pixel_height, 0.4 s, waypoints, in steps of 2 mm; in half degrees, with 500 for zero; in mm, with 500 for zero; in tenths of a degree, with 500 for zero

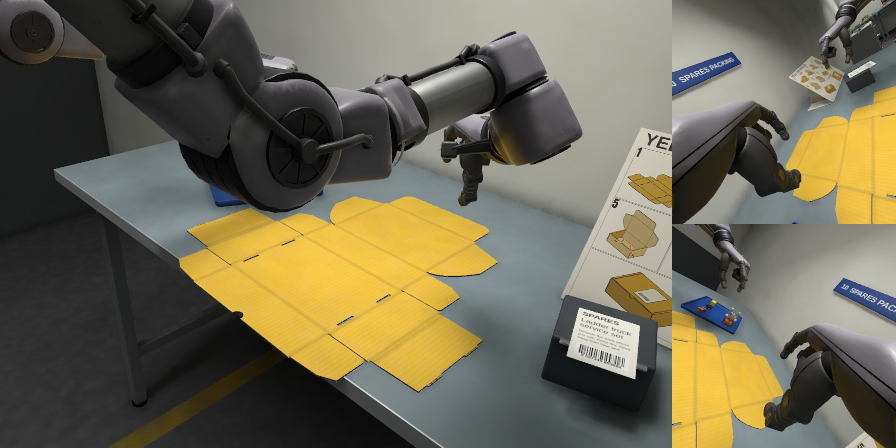R 188 300 725, -3 91 42, -7 -42 90, 45, tips 15 6 122, 24 87 123, 5 44 74, -11 40 66, -27 38 60. L -68 300 990, 42 91 -4, -90 42 9, 29, tips 16 -17 123, 23 -76 123, 5 -45 63, -12 -43 56, -28 -40 51. Base. Camera 1317, 2 47 88, 100 -4 0

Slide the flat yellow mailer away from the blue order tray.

R453209482500500500501t500499500i500500500m500500500r500500500l500500500 L293143482500500500499t500500500i500500500m500500500r500500500l500500500
